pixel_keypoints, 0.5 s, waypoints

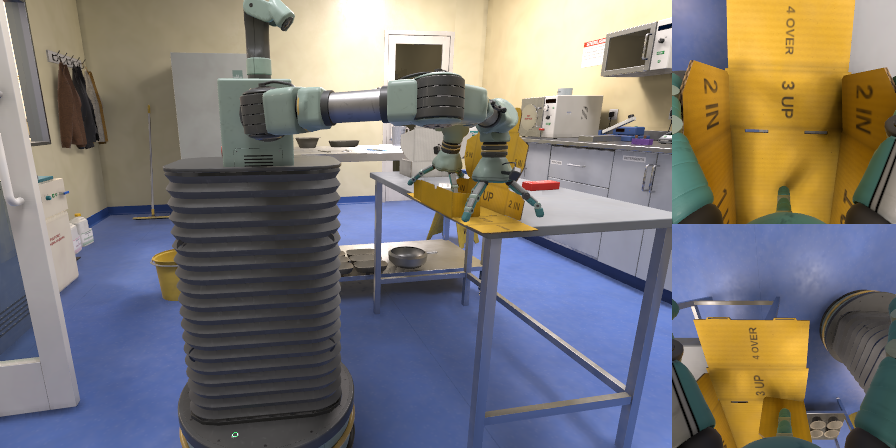R 381 -15 1002, 2 98 20, -94 -5 34, 142, tips 0 -109 127, 95 55 129, -94 56 130. L 356 -107 1369, -5 84 53, 75 -32 57, 142, tips 0 109 127, 93 -54 130, -96 -56 128. Base. Camera 1071, -1 -97 -25

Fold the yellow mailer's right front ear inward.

R636414554667485554602481552t500499499i501500499m497499498 L610408499617446502587466504t500506494i504498498m506499504 B500500500
